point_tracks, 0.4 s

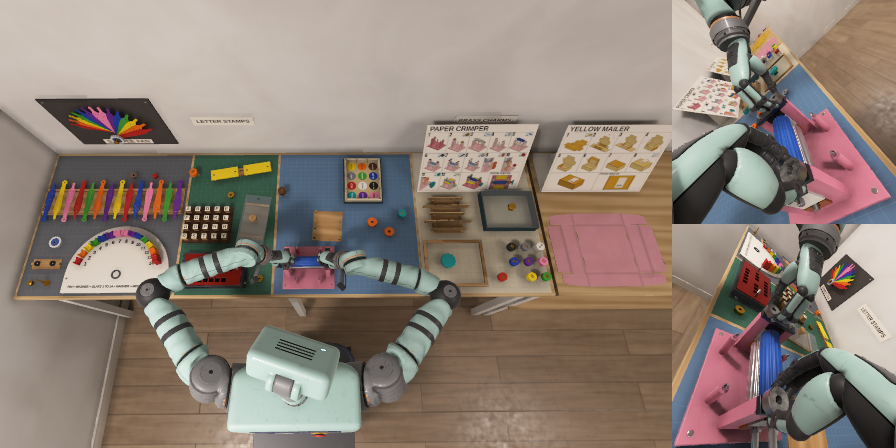R -30 145 1320, 0 37 93, -84 -51 20, 17, tips 7 25 104, 20 54 105, 5 54 104. L -185 143 1322, -1 37 93, -96 24 -11, 16, tips 16 -26 103, 19 -59 105, 5 -51 103. Base. Camera 1420, 0 -37 -93
0: (326.1, 253.9, 1.209)
1: (331.0, 266.5, 1.317)
2: (322.4, 261.0, 1.324)
3: (0.007, 0.025, 0.104)
4: (0.020, 0.054, 0.105)
5: (0.005, 0.054, 0.104)
10: (278.9, 253.4, 1.210)
11: (278.2, 264.4, 1.320)
12: (288.2, 261.9, 1.324)
13: (0.016, -0.026, 0.103)
14: (0.019, -0.059, 0.105)
15: (0.005, -0.051, 0.103)
base: (0.000, 0.000, 0.000)

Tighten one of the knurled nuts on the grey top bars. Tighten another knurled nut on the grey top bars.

0: (326.6, 254.0, 1.208)
1: (328.6, 265.9, 1.316)
2: (325.3, 261.5, 1.322)
3: (0.022, 0.055, 0.089)
4: (0.018, 0.038, 0.099)
5: (0.005, 0.041, 0.098)
10: (279.6, 254.5, 1.208)
11: (281.5, 263.7, 1.320)
12: (287.0, 264.3, 1.319)
13: (0.011, -0.059, 0.086)
14: (0.018, -0.036, 0.097)
15: (0.005, -0.041, 0.099)
